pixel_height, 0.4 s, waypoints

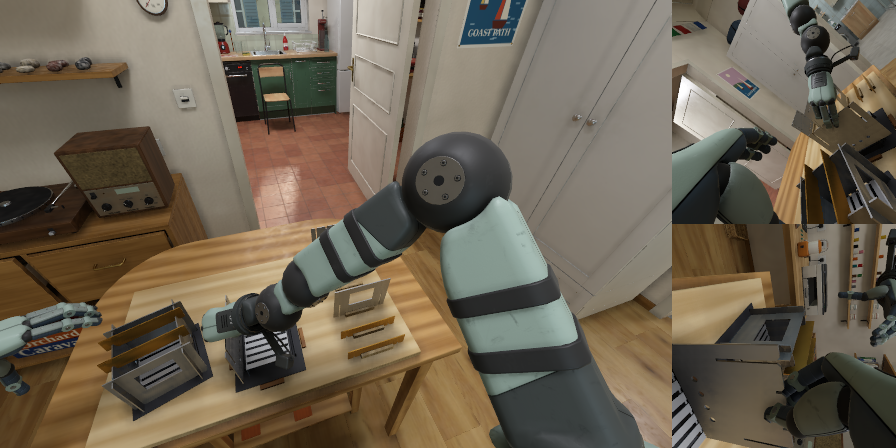R -214 497 282, -23 83 51, -95 -8 -31, 0, tips 12 35 104, 20 43 106, 5 44 105, -8 37 47. L -411 410 190, 29 91 30, -64 42 -65, 81, tips 13 22 96, 18 -101 97, 3 -102 98, -10 -102 95. Base. Camera 643, 0 63 77, 100 0 0

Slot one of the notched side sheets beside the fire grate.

R228330132500500500500t507538475i494478487m499483489r500500500 L063353233t500500500i500500500m500500499r500500500 B500500500
